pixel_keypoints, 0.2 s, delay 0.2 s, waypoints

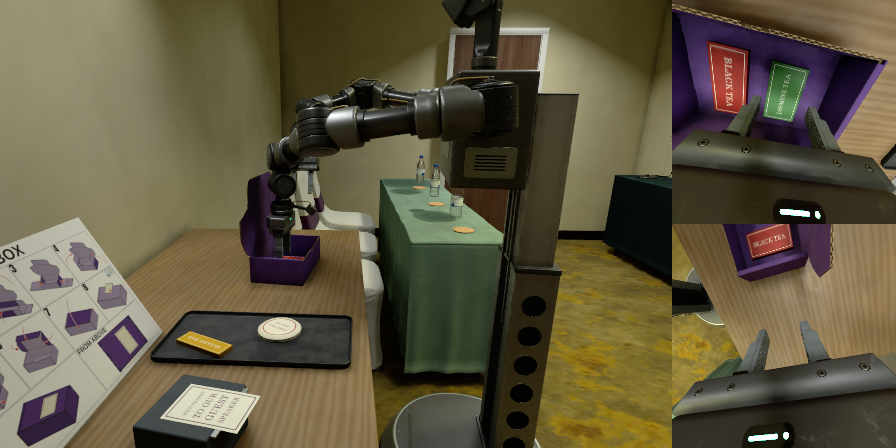R -120 -119 1481, -3 100 0, -99 -3 17, 44. L -158 87 1248, -1 96 26, -18 26 -95, 62. Base. Camera 1299, 1 -97 -26

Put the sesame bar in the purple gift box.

R467399499474449499457449500 L441462418436530427446517423 B500500500
